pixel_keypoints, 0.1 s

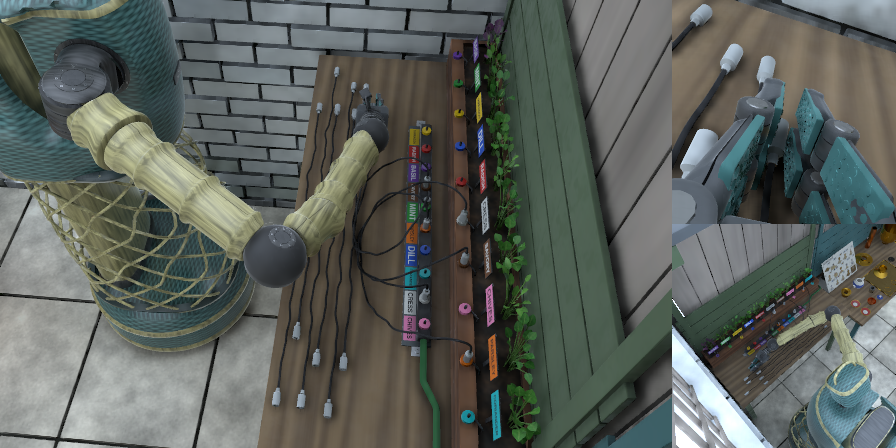R 100 -324 1699, 7 -50 86, 100 7 -4, 13. Base. Camera 1246, 0 -57 -82

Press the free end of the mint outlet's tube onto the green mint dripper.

R535335487532312488540313489 B500500500
